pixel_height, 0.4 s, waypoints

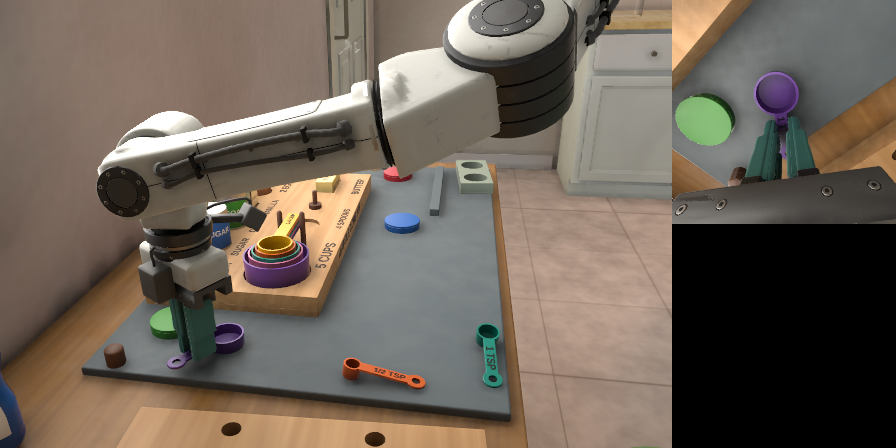R -174 399 565, 0 100 0, 75 0 -66, 12. Base. Camera 436, -2 41 91, 100 4 0

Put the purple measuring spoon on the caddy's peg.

R214269101500548500497 B500500500
